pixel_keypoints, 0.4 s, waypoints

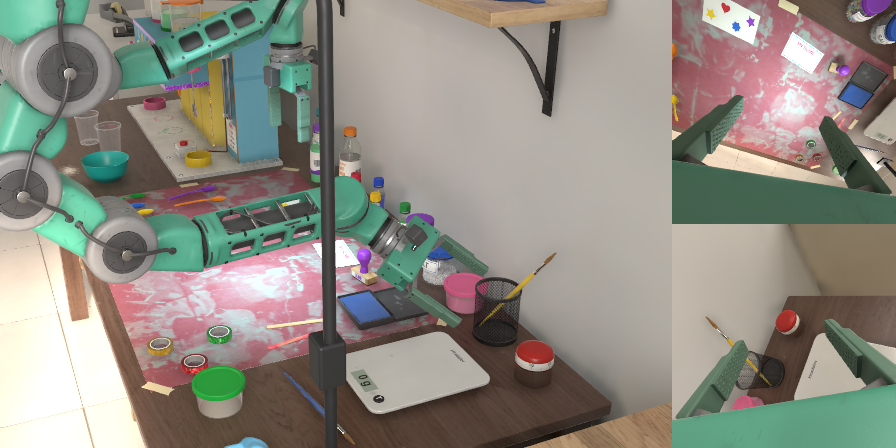R 210 112 1414, 82 58 2, -47 68 -56, 104. L -93 -193 1748, 1 90 43, 53 36 -77, 104. Base. Camera 864, -1 -90 -43

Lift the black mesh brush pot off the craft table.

R565567526626569548631640529 L451267500 B500500500
